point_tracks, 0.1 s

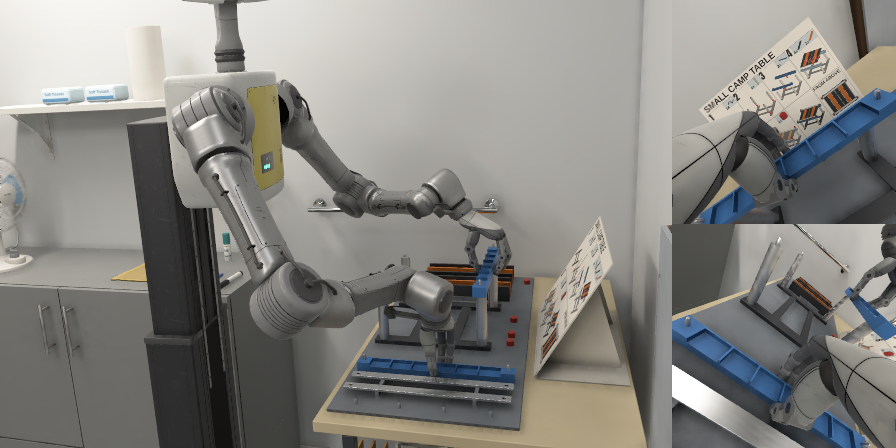R 217 312 1486, 6 97 23, 30 -23 92, 28, tips 14 26 134, 25 70 135, 7 71 135, -11 69 132. L 378 110 1686, 8 97 23, -94 0 33, 30, tips 15 -26 134, 25 -72 136, 7 -72 136, -11 -72 132. Base. Camera 687, -6 -97 -23
0: (432.0, 313.8, 1.459)
1: (431.9, 370.1, 1.463)
2: (435.6, 360.6, 1.508)
3: (0.014, 0.026, 0.134)
4: (0.025, 0.070, 0.135)
5: (0.007, 0.071, 0.135)
6: (-0.011, 0.069, 0.132)
10: (485.6, 220.5, 1.659)
11: (476.8, 267.0, 1.695)
12: (497.0, 267.5, 1.678)
13: (0.015, -0.026, 0.134)
14: (0.025, -0.072, 0.136)
15: (0.007, -0.072, 0.136)
16: (-0.011, -0.072, 0.132)
base: (0.000, 0.000, 0.000)

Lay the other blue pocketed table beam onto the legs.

0: (432.0, 314.1, 1.458)
1: (432.6, 368.6, 1.471)
2: (434.9, 362.6, 1.499)
3: (0.017, 0.049, 0.128)
4: (0.024, 0.063, 0.133)
5: (0.007, 0.066, 0.134)
6: (-0.011, 0.068, 0.131)
10: (485.8, 209.2, 1.656)
11: (474.9, 256.0, 1.694)
12: (499.6, 256.5, 1.674)
13: (0.014, -0.022, 0.134)
14: (0.025, -0.079, 0.135)
15: (0.007, -0.077, 0.135)
16: (-0.011, -0.078, 0.131)
